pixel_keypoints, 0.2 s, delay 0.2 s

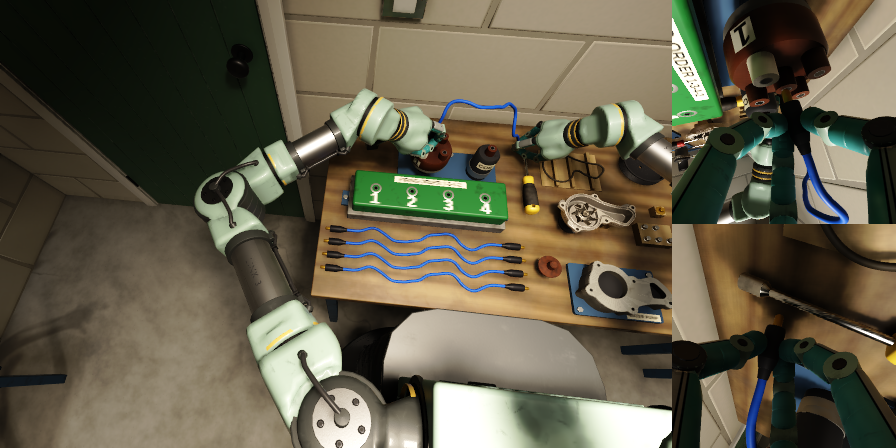R 474 -195 890, -26 -2 96, -45 89 -11, 6, tips 0 -24 145, 4 1 146, -5 3 147. L 220 -191 771, 69 -2 72, -48 -76 43, 6, tips 0 23 144, 6 -1 147, -3 -3 146. Base. Camera 796, -1 -38 -93

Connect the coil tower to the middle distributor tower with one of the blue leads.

R744353405693358415684386402t500528485i463480462m537479462 L567357500589360508604384491t500472485i462520461m535522462 B500500500
